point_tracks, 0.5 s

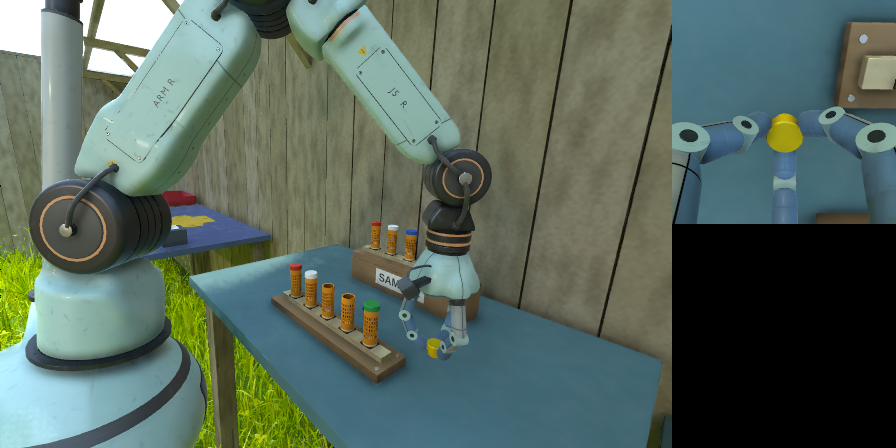R 153 181 467, -3 98 22, -19 -22 96, 21, tips 0 -18 146, 17 10 146, -14 9 146. Base. Camera 346, 2 -97 -22
0: (443.7, 267.7, 0.441)
1: (442.7, 350.3, 0.448)
2: (429.2, 334.6, 0.486)
3: (0.000, -0.018, 0.146)
4: (0.017, 0.010, 0.146)
5: (-0.014, 0.009, 0.146)
base: (0.000, 0.000, 0.000)

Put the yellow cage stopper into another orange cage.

0: (402.6, 212.7, 0.467)
1: (400.0, 289.4, 0.481)
2: (393.9, 282.7, 0.506)
3: (0.000, -0.003, 0.138)
4: (-0.002, -0.001, 0.135)
5: (0.004, -0.003, 0.134)
